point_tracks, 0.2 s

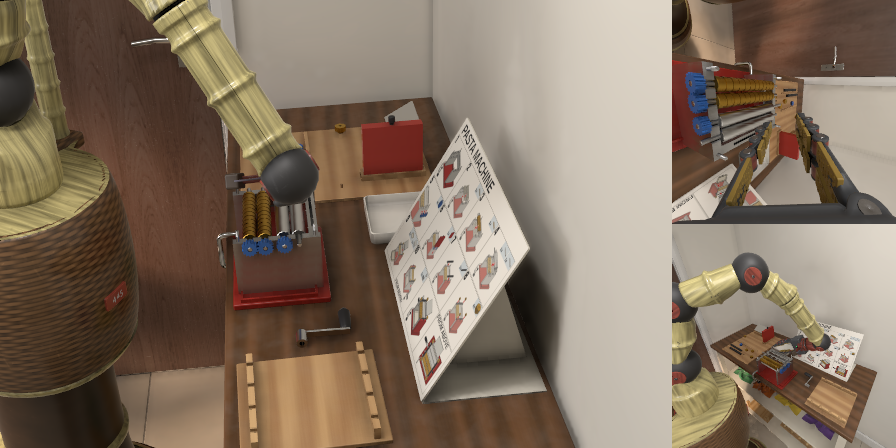R -91 -83 1688, -9 -5 99, -16 -99 -7, 40. Base. Camera 1026, -5 -85 -52
0: (284.2, 174.1, 1.569)
1: (284.2, 191.1, 1.691)
2: (278.5, 156.2, 1.686)
base: (0.000, 0.000, 0.000)

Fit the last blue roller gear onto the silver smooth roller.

0: (286.1, 156.0, 1.626)
1: (286.5, 182.4, 1.743)
2: (280.2, 149.0, 1.747)
